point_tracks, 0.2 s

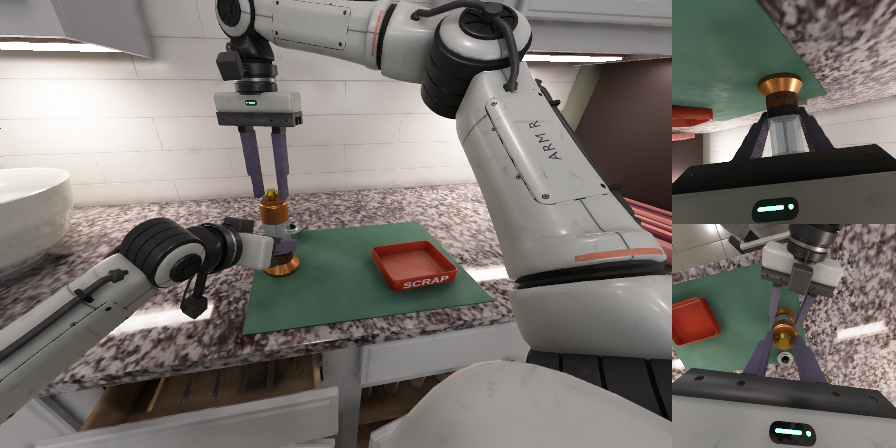R -123 -62 457, 0 87 48, -98 -9 17, 38. L -122 40 516, 26 4 97, -96 -14 26, 52. Base. Head -46 29. Camera 350, 0 -88 -48
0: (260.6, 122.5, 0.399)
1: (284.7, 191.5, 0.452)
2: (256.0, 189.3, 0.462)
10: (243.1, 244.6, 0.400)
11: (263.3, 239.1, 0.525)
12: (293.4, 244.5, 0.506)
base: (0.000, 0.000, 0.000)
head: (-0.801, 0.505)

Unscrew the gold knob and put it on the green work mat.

0: (260.6, 122.5, 0.399)
1: (279.8, 194.2, 0.440)
2: (261.3, 186.9, 0.474)
10: (243.0, 244.6, 0.400)
11: (265.7, 239.5, 0.523)
12: (290.8, 244.0, 0.508)
